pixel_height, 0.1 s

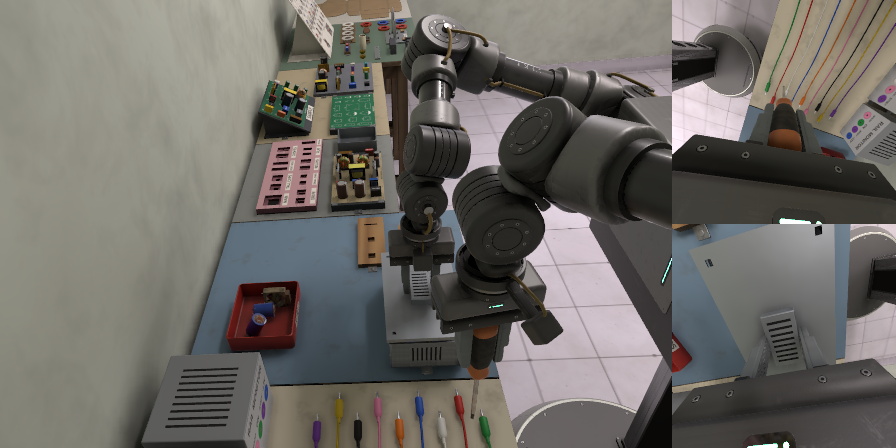R 92 685 678, 0 100 0, 100 0 -2, 39. L 124 510 386, 0 100 0, -99 0 -14, 29. Camera 782, -6 61 79, 100 10 0

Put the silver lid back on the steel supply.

R419286095500500500461 L479351272500500500471
